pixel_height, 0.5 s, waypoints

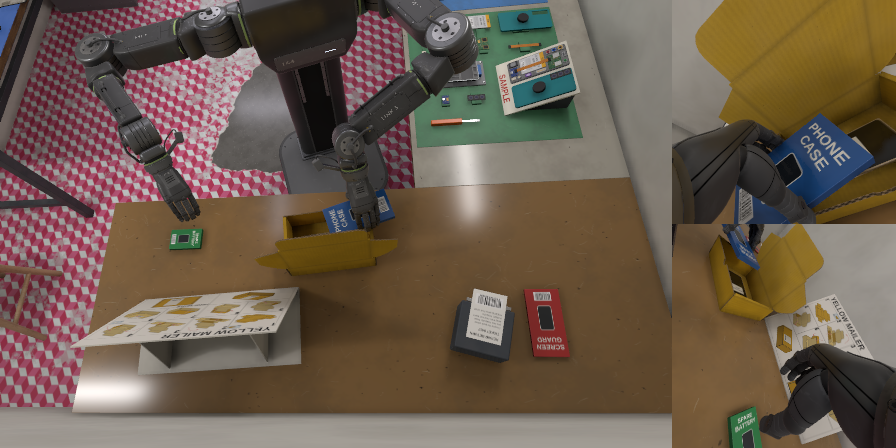R -477 942 452, -11 98 -19, 64 -7 -76, 55, tips 13 5 104, 18 73 105, 3 73 105, -11 74 102, -23 76 91. L -51 975 420, -6 100 -4, -31 2 95, 79, tips 12 10 104, 17 -83 106, 3 -81 105, -11 -82 103, -23 -85 87. Base. Camera 1089, -10 92 38, 99 11 0

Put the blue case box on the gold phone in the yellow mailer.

R188204147500500500499t500500500i499500501m500499500r500500500l500500500 L324220114500523501485t499487503i500504501m500505500r500502500l500496497 B500500500
